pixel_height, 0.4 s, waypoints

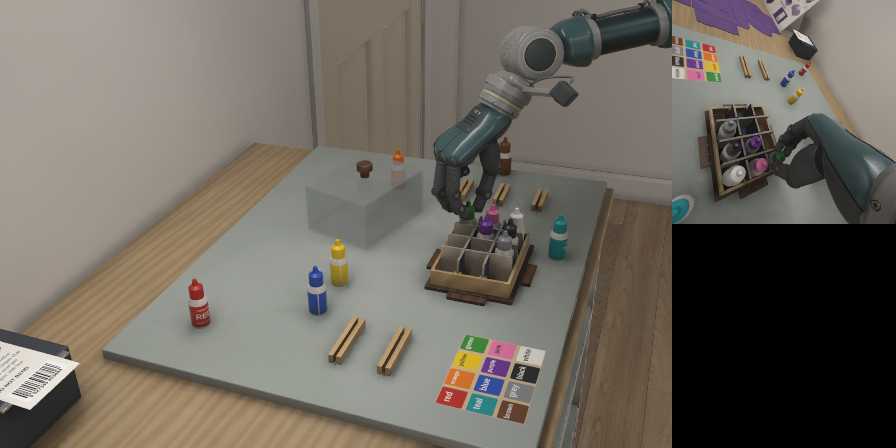R 161 516 968, 3 100 -3, -93 2 -38, 12, tips 16 33 124, 24 60 125, 7 60 124, -10 42 57, -21 41 52. Base. Camera 596, -2 48 87, 100 5 0

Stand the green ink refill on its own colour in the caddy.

R468206079500500500499t500499500i499498500m500498499r500500500l501500501 B500500500
